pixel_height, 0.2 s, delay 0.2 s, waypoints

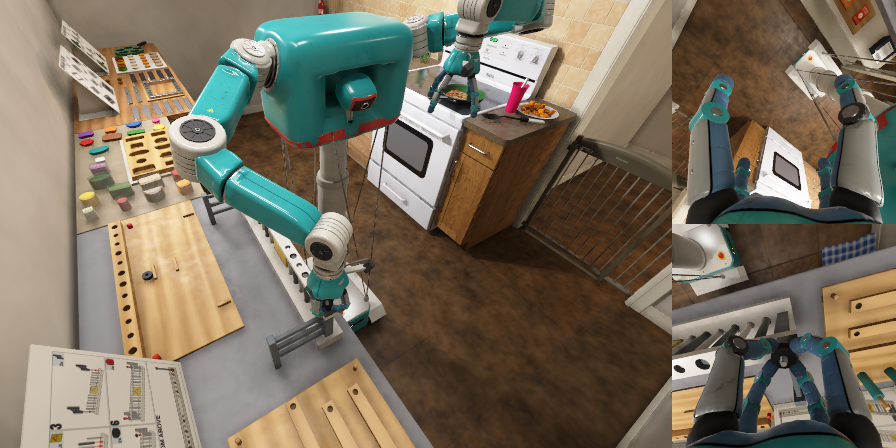R -4 604 374, -1 100 0, -47 -1 -89, 22, tips 0 -18 121, 18 0 121, 0 17 120, -17 0 121. L 309 318 800, 0 100 0, -84 0 -54, 126, tips 0 73 123, 73 0 123, 0 -73 123, -73 0 123. Base. Camera 764, 2 69 72, 100 -3 0

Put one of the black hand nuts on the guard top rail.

R326304159499553500485t500510495i484500491m500484492r516500492 L450102445500500500500 B500500500
